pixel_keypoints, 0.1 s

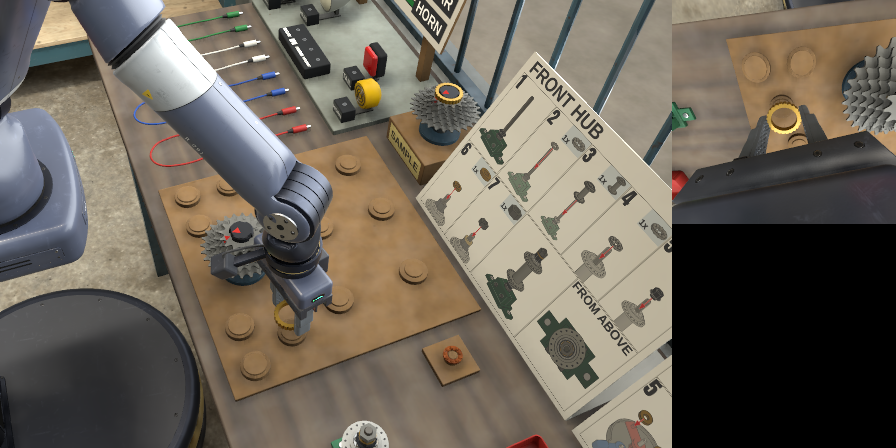R -61 118 902, -7 63 77, -57 -66 49, 44. Base. Camera 828, 7 -63 -77

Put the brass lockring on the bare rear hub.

R448504476457610481437568475 B500500500
